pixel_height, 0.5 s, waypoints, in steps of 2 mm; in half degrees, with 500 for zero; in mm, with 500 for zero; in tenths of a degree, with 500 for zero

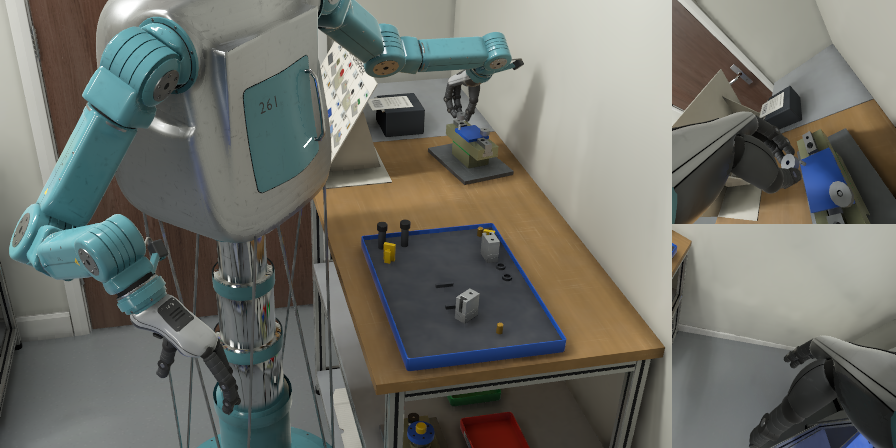R -195 795 893, 0 100 0, 86 0 -51, 96, tips 15 -12 123, 21 106 124, 4 106 125. L 307 900 2007, 1 100 0, 61 0 -79, 17, tips 16 -29 124, 24 -62 125, 6 -62 125. Base. Camera 1888, 0 52 85, 100 1 0

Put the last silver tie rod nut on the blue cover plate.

R196384547 L459116488500492501485t500490497i499504499m500506498
